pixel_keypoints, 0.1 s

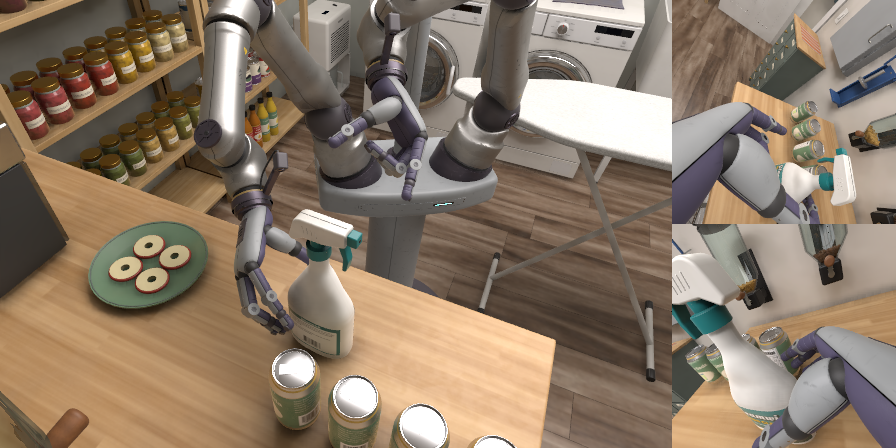R -49 105 687, 73 68 9, -49 60 -63, 103, tips 16 -9 137, 28 111 138, 5 111 138, -17 109 134. L 51 -80 656, -56 76 -33, -79 -61 -4, 71, tips 17 12 136, 28 -114 137, 6 -36 98, -11 -30 88. Camera 653, 1 -72 -69

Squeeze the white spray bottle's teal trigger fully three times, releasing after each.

R395495504475535505429621502t500497499i501504499m500504500r499506500 L582318518515372520564428520t500500500i500500500m500500500r500500500
